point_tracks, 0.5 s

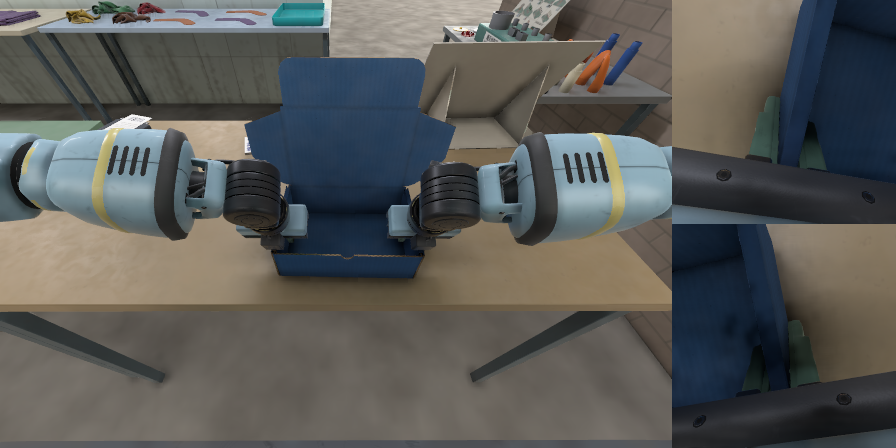R 147 24 531, 1 28 96, 100 1 -1, 10. L -104 26 531, 2 31 95, 100 0 -2, 10. Base. Head 0 49. Camera 1257, 0 -66 -75
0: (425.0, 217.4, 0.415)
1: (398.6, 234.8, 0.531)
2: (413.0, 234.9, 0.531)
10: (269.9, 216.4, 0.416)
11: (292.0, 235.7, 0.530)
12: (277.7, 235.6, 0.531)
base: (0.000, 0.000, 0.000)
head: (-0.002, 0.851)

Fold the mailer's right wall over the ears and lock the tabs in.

0: (423.8, 222.9, 0.429)
1: (394.5, 239.0, 0.544)
2: (415.5, 239.0, 0.544)
10: (273.6, 222.9, 0.427)
11: (297.9, 239.0, 0.542)
12: (276.8, 239.0, 0.542)
head: (-0.001, 0.850)
